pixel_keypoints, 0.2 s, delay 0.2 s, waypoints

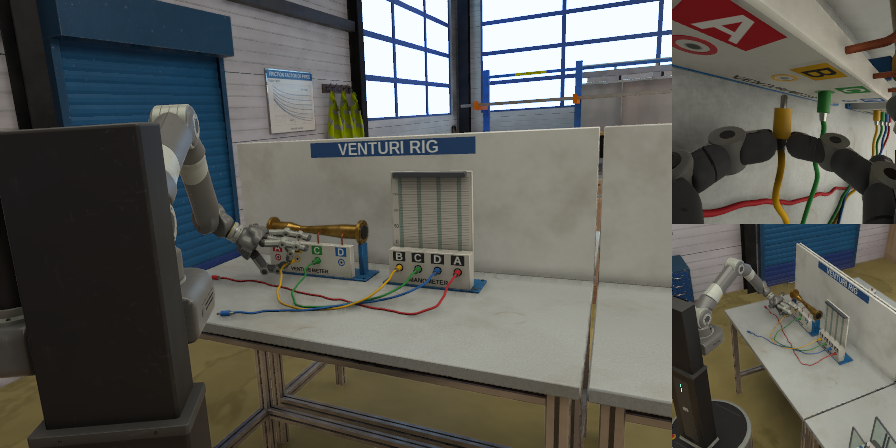R -147 120 1582, 85 50 18, 52 -72 -46, 7, tips 0 -18 158, 30 93 177, 0 12 161, -30 93 177. Base. Camera 479, -6 -98 -20

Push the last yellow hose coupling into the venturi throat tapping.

R420527502452558501454553504t500509494i500500500m500486492r500500501 B500500500
